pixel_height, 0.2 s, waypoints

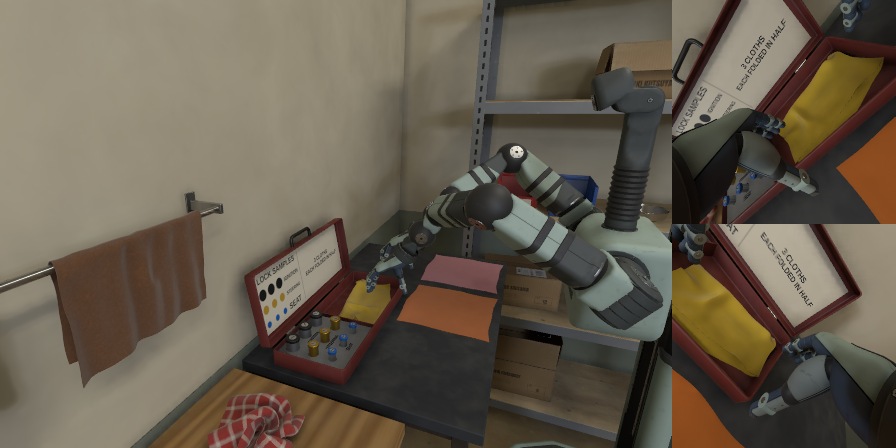R 189 515 1179, -5 100 1, -93 -6 36, 80, tips 13 -7 104, 18 85 106, 3 86 105, -11 85 103. L 137 517 1008, 3 100 -1, 93 -4 -37, 81, tips 13 8 104, 18 -86 105, 3 -87 106, -10 -88 102. Base. Camera 616, -1 30 95, 100 2 0

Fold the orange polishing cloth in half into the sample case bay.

R408262104499504498501t500497499i500504498m500503500r500505500 L399287102500500500500t500503500i500496499m500497500r500498500 B500500500
